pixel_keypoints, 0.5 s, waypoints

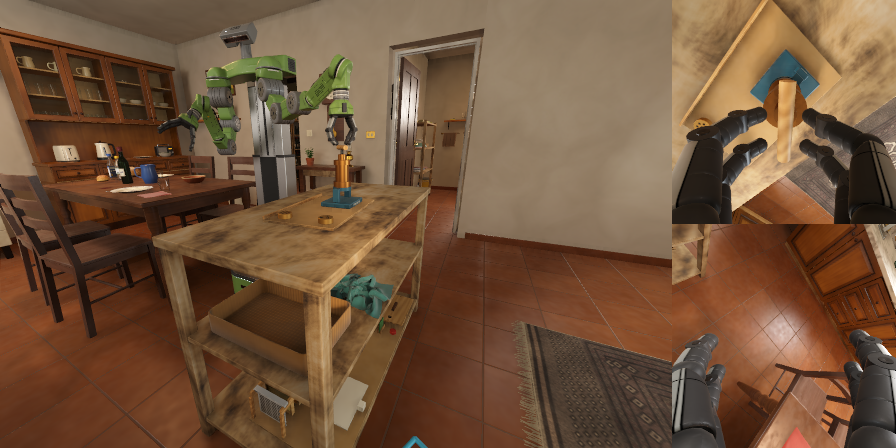R -787 -420 1287, -32 87 -37, -78 -47 -41, 126, tips 18 -74 147, 18 74 147, -18 74 147, -18 -74 147. L 21 -325 1030, 2 95 30, 96 -10 27, 34, tips 18 25 146, 18 -25 147, -18 -25 147, -18 25 146. Base. Camera 1083, -2 -95 -30

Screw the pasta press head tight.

R353346500 L504335505510384503500384507t500499501i500500500m500501500r500499500 B500500500
